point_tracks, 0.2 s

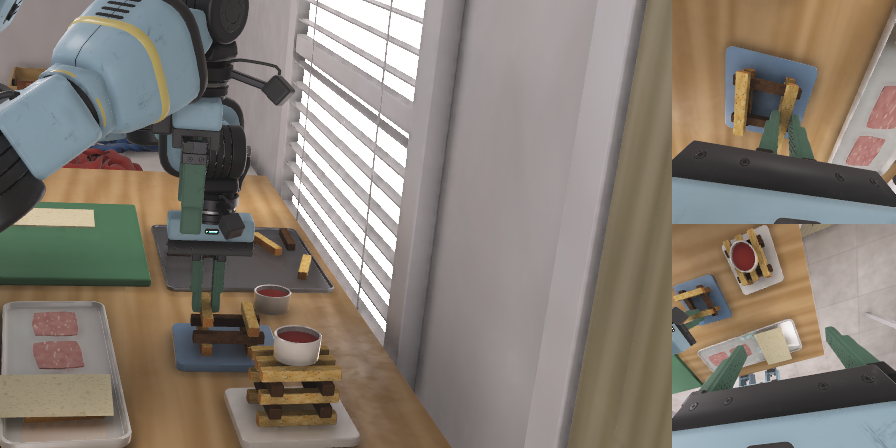R -155 -20 1129, -10 96 28, 15 29 -94, 110. L -175 105 1439, -9 96 28, -98 -3 -20, 14. Base. Camera 589, 10 -96 -28
0: (196.1, 91.9, 1.096)
1: (187.0, 188.4, 1.190)
2: (190.1, 222.3, 1.068)
10: (210.2, 215.3, 1.406)
11: (192.3, 300.6, 1.436)
12: (217.5, 301.1, 1.443)
base: (0.000, 0.000, 0.000)

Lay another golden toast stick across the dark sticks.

0: (196.2, 91.9, 1.096)
1: (187.0, 188.4, 1.190)
2: (190.1, 222.4, 1.068)
10: (209.9, 222.2, 1.408)
11: (192.9, 307.2, 1.438)
12: (216.5, 307.6, 1.445)
